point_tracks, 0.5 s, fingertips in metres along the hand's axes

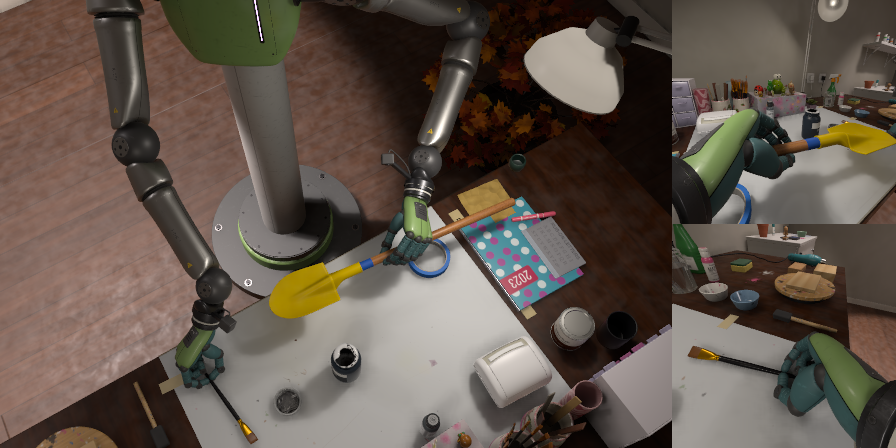R -267 336 1401, 30 79 53, -83 50 -26, 0, tips 18 36 106, 19 53 108, 7 44 69, -10 40 62, -21 39 56. L 109 69 1405, -54 77 33, -32 -55 77, 7, tips 16 -34 124, 21 -61 125, 4 -50 125, -12 -50 121, -27 -52 109. Camera 1387, -3 -46 -89
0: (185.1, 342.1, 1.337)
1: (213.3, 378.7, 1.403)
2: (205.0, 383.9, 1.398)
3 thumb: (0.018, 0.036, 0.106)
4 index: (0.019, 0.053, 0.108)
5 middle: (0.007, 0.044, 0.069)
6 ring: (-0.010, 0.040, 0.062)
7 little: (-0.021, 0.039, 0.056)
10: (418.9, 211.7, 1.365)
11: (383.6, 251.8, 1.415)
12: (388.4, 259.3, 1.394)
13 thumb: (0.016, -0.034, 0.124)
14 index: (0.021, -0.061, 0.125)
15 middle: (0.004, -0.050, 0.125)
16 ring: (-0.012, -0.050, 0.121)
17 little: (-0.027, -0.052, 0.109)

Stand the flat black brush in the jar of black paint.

0: (180.3, 335.5, 1.301)
1: (209.4, 373.4, 1.367)
2: (200.9, 378.8, 1.362)
3 thumb: (0.018, 0.041, 0.104)
4 index: (0.020, 0.048, 0.105)
5 middle: (0.007, 0.044, 0.064)
6 ring: (-0.010, 0.042, 0.057)
7 little: (-0.021, 0.041, 0.053)
10: (418.9, 211.8, 1.365)
11: (384.2, 252.9, 1.412)
12: (387.8, 258.4, 1.397)
13 thumb: (0.017, -0.046, 0.120)
14 index: (0.021, -0.053, 0.123)
15 middle: (0.004, -0.046, 0.123)
